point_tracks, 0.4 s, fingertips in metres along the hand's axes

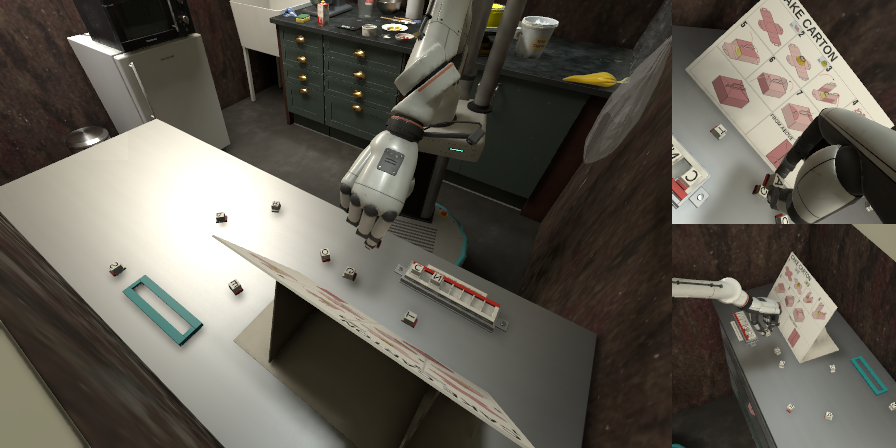R 73 24 614, -16 65 74, -42 64 -65, 5, tips 21 46 176, 23 81 178, 9 64 89, -14 60 80, -31 59 73. Base. Camera 585, 1 -69 -72
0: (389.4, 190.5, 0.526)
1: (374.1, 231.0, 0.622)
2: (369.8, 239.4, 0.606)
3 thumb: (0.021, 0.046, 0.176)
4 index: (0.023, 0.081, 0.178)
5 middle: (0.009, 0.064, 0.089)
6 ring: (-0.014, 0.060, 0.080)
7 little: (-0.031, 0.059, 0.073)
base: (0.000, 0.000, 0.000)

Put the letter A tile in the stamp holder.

0: (425.9, 196.4, 0.514)
1: (403.3, 240.1, 0.605)
2: (404.3, 248.0, 0.591)
3 thumb: (0.023, 0.062, 0.172)
4 index: (0.025, 0.065, 0.173)
6 ring: (-0.015, 0.060, 0.080)
7 little: (-0.030, 0.058, 0.073)
